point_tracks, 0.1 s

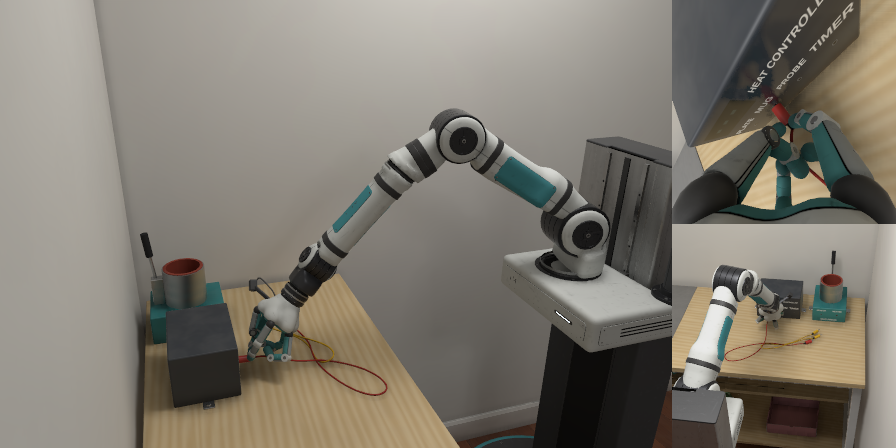R -191 289 1246, -60 80 2, 78 58 22, 39, tips 0 28 100, 13 6 146, 16 22 108, -16 21 108, -9 4 145. Base. Camera 773, -1 -93 -37
0: (281.8, 309.4, 1.244)
1: (239.0, 345.2, 1.240)
2: (260.4, 359.1, 1.253)
3: (0.000, 0.028, 0.100)
4: (0.013, 0.006, 0.146)
5: (0.016, 0.022, 0.108)
6: (-0.016, 0.021, 0.108)
7: (-0.009, 0.004, 0.145)
base: (0.000, 0.000, 0.000)

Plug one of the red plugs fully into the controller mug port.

0: (278.0, 309.8, 1.241)
1: (234.8, 345.5, 1.237)
2: (256.2, 359.5, 1.250)
4: (0.003, -0.003, 0.143)
5: (0.016, 0.022, 0.109)
6: (-0.016, 0.022, 0.109)
7: (-0.003, -0.002, 0.143)
